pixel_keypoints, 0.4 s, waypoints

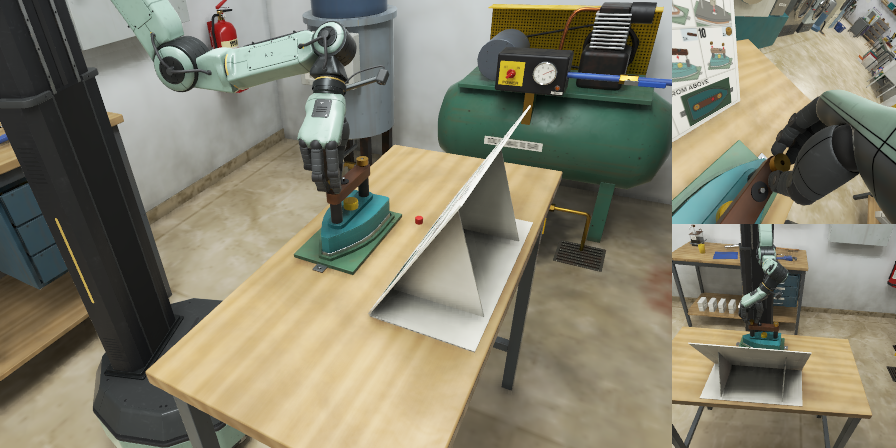R -4 -86 973, 8 84 53, -31 53 -79, 18, tips 18 37 148, 31 74 150, 8 75 148, -13 52 68. Base. Camera 1433, -7 -84 -54

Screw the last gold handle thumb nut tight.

R493348497496426502499441495t500496500i501504500m500504500r500500501 B500500500
